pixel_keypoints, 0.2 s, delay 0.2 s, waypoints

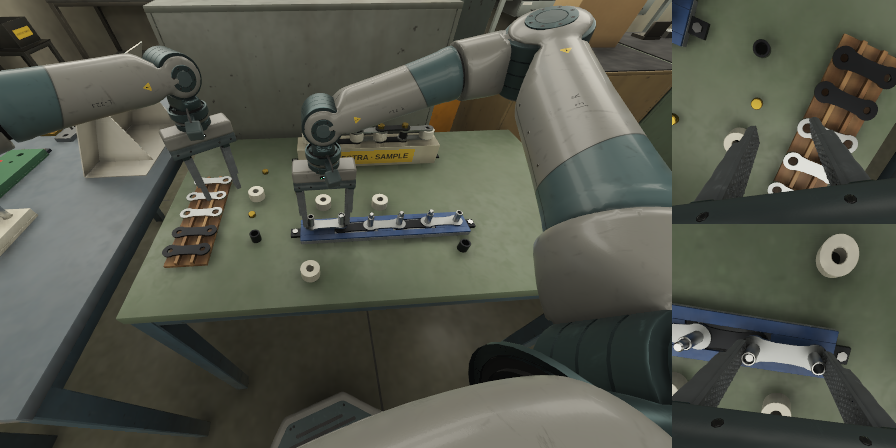R -24 -11 648, 0 66 75, -100 7 -5, 92. L -281 -88 638, 0 66 75, -81 44 -39, 63. Camera 533, 0 -66 -75

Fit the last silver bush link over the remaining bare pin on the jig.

R488442516509495513470498515 L367381500369455500402436500
